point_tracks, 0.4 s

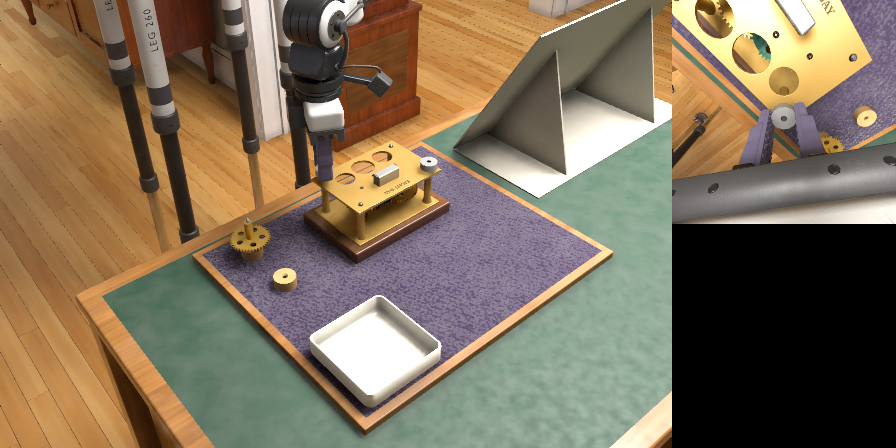R -18 -84 1032, 4 78 63, 19 61 -77, 23. Base. Camera 697, -4 -78 -63
0: (318.0, 91.9, 0.957)
1: (319.8, 157.4, 1.049)
2: (325.1, 173.6, 1.016)
base: (0.000, 0.000, 0.000)

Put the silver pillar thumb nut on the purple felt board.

0: (317.5, 85.9, 0.948)
1: (321.0, 156.6, 1.031)
2: (323.0, 164.2, 1.016)
